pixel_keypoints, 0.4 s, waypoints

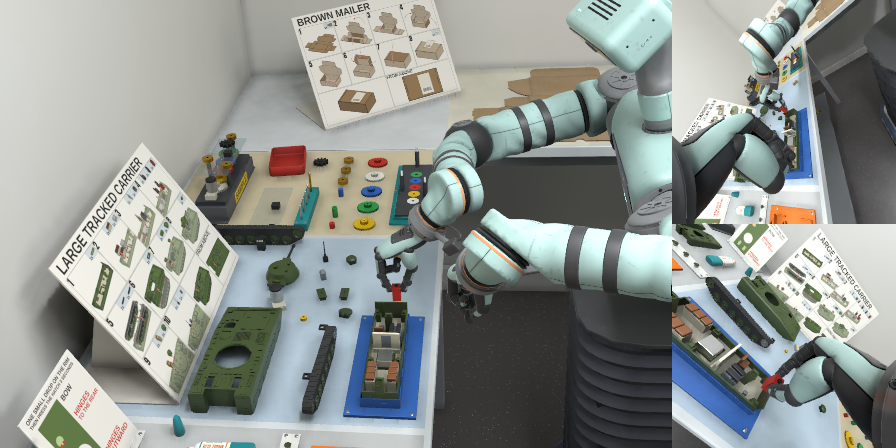R 99 103 1391, 7 84 53, -99 -2 17, 3, tips 13 27 104, 14 49 106, 5 37 54. L 181 129 1145, 8 85 52, 39 45 -80, 0, tips 18 -37 67, 15 -41 104, 5 -37 62. Base. Camera 919, -9 -85 -52

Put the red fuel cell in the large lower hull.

R557514502565605502553604501t501509498i501491497m500500500 L630529500t500500500i500500500m500500500 B500500500
